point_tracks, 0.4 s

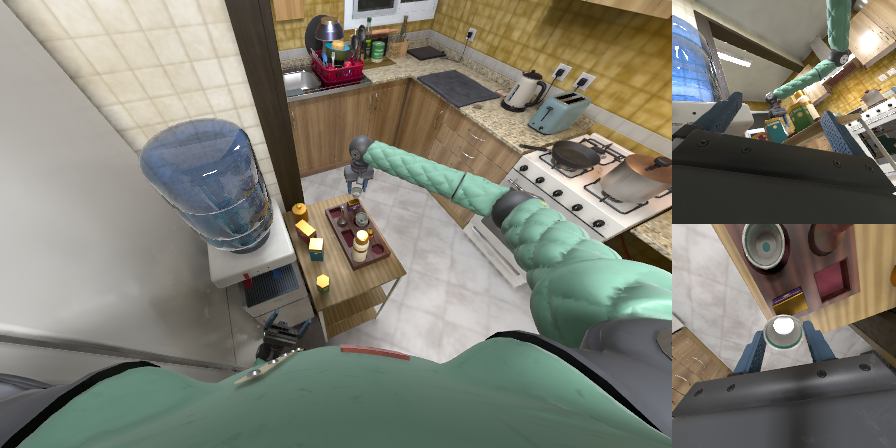R 89 -147 964, 0 58 82, -98 15 -11, 52. L -149 323 771, 51 -79 -33, 85 40 35, 110. Base. Head -4 54. Camera 832, 0 -58 -81
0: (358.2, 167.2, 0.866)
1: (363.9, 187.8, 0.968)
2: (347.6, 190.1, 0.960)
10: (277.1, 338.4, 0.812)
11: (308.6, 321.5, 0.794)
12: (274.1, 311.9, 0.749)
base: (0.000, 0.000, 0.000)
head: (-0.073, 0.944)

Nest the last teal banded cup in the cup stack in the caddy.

0: (364.7, 183.4, 0.821)
1: (368.8, 203.6, 0.923)
2: (354.0, 205.7, 0.916)
10: (277.1, 338.4, 0.812)
11: (308.7, 321.5, 0.794)
12: (274.1, 311.9, 0.749)
head: (-0.071, 0.942)
